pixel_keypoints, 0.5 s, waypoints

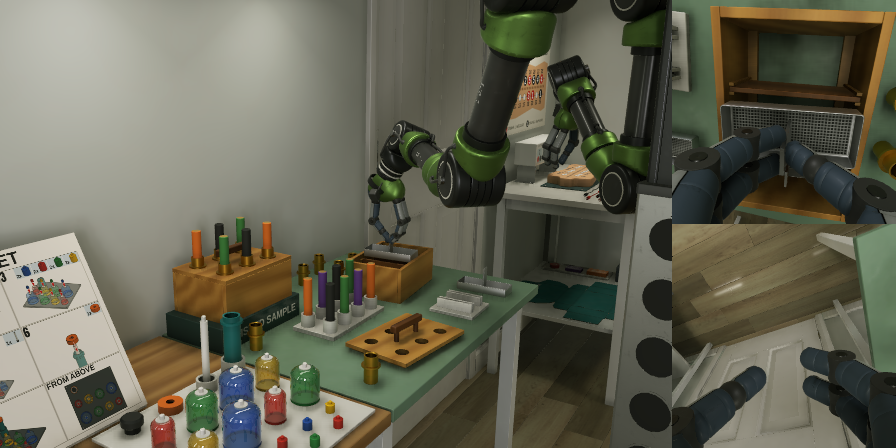R 555 -160 1719, -13 87 47, -77 21 -60, 25, tips 0 -22 145, 12 20 146, -12 21 147. L 130 29 1623, 11 97 20, -86 -1 52, 0, tips 0 8 145, 12 -7 146, -12 -7 146. Base. Camera 554, 0 -97 -25

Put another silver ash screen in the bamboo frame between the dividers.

R733336500725401501713405499t500500500i500500500m500500500 L548448502550522502557522502t500494498i500506498m500506498 B500500500
